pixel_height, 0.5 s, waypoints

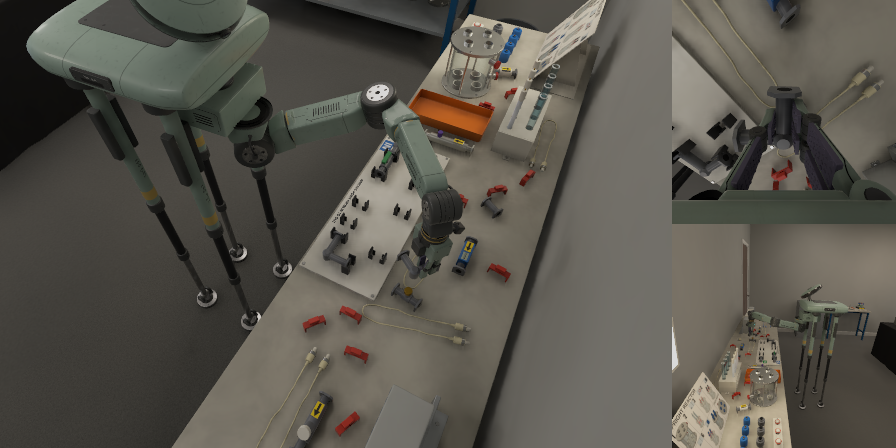R 223 959 563, 1 100 0, 43 -1 -90, 19. Base. Camera 1080, 0 81 59, 100 1 0

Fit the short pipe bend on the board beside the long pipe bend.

R376252099500432502483
